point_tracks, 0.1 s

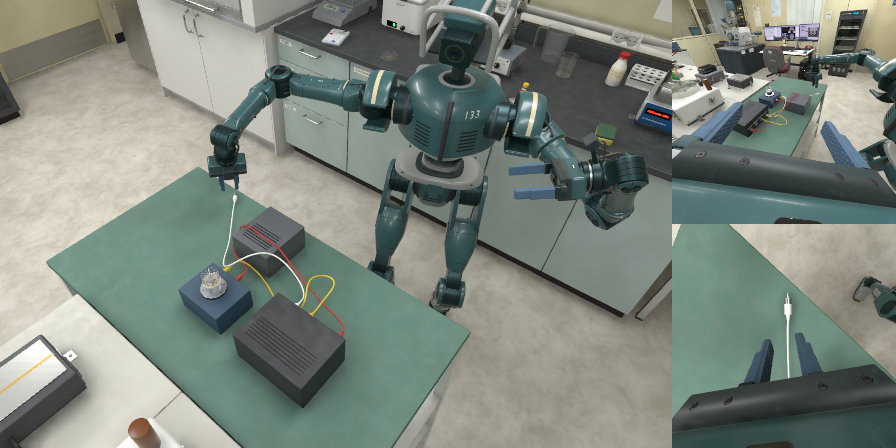R -337 -121 1497, -10 59 80, 97 -13 22, 31. L 382 -89 996, -96 5 27, 22 -48 85, 110. Base. Camera 1085, 1 -70 -71
0: (225.5, 158.4, 1.400)
1: (220.3, 185.8, 1.491)
2: (236.8, 183.9, 1.503)
10: (579.0, 176.2, 0.963)
11: (513.1, 168.7, 1.051)
12: (520.0, 193.8, 0.940)
base: (0.000, 0.000, 0.000)

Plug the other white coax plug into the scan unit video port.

0: (223.4, 164.8, 1.426)
1: (221.2, 188.5, 1.526)
2: (237.3, 187.5, 1.531)
10: (579.1, 176.3, 0.963)
11: (513.1, 168.8, 1.051)
12: (520.0, 194.0, 0.940)
